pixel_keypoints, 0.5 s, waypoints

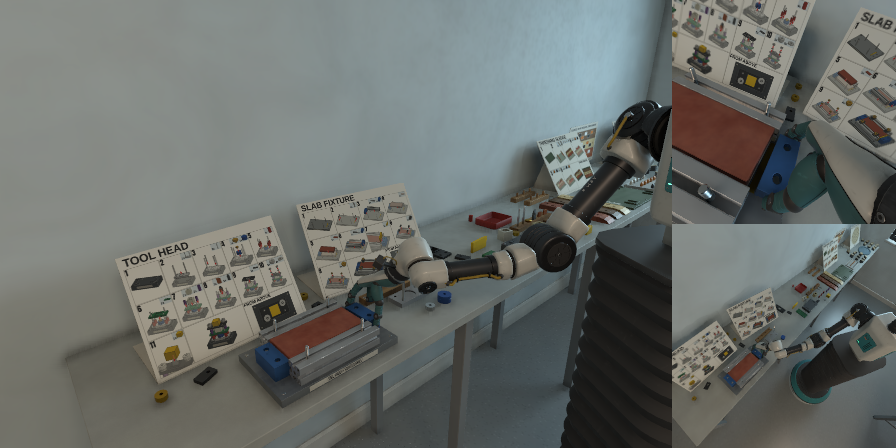R 71 237 1128, -22 97 13, -63 -24 73, 85, tips 15 -2 124, 23 98 125, 6 98 126, -10 43 55, -22 42 51. Base. Camera 664, -4 -94 -35

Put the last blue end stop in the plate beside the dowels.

R537568500542646496512620504t500491500i500507499m500508500r500498502l500499502 B500500500
